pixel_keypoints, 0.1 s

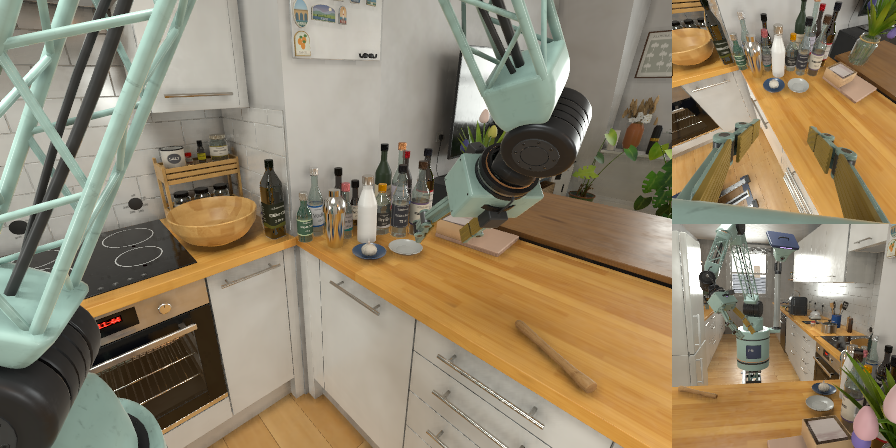R 239 20 732, -9 40 91, 100 1 9, 94. Camera 1493, -1 -92 -40

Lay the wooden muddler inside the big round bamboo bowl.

R659496482606531483654530484
